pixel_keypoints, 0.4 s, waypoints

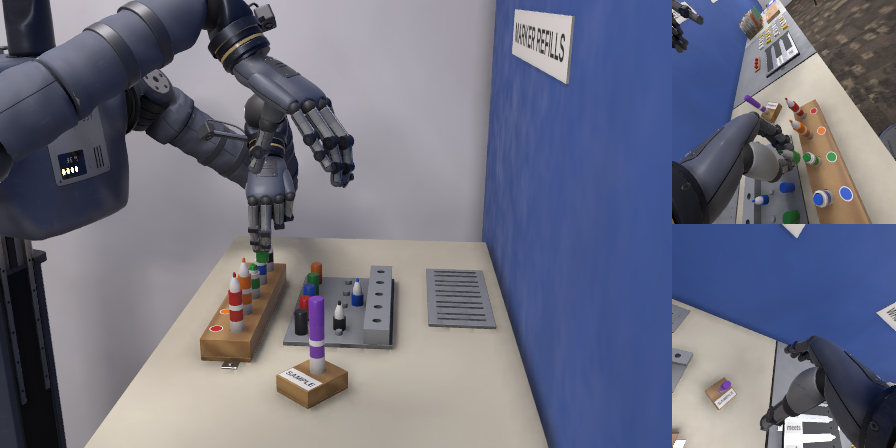R -43 -66 840, 0 95 31, 92 12 -38, 96, tips 15 -12 123, 21 106 124, 4 106 125, -13 107 122, -28 104 102. L -122 28 1165, 1 95 31, -10 -30 95, 8, tips 15 -35 124, 24 -57 126, 7 -59 125, -10 -42 58, -22 -41 53. Base. Camera 517, -1 -95 -31

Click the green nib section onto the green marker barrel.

R460263500 L412419500415522497414528504t501493498i499504498m500503499r499499499l501500501 B500500500
